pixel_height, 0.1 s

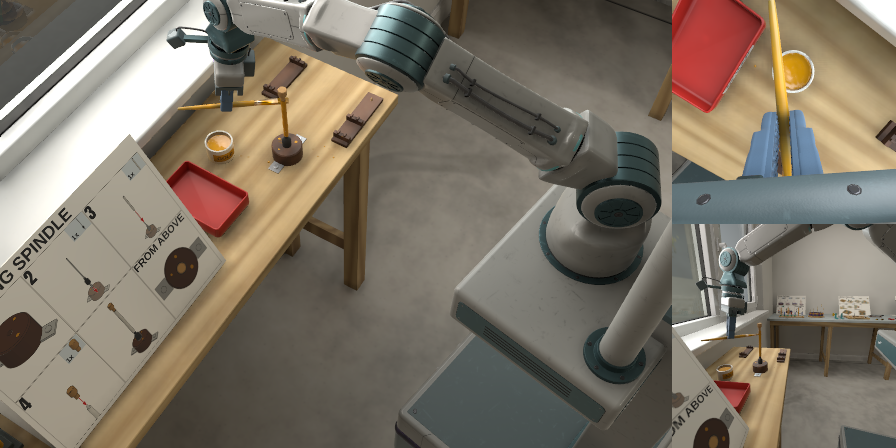R -207 1113 1018, -15 99 -2, -12 0 99, 9. Base. Camera 1276, -1 83 56, 100 1 0

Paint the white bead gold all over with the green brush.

R226103155500500500491 B500500500
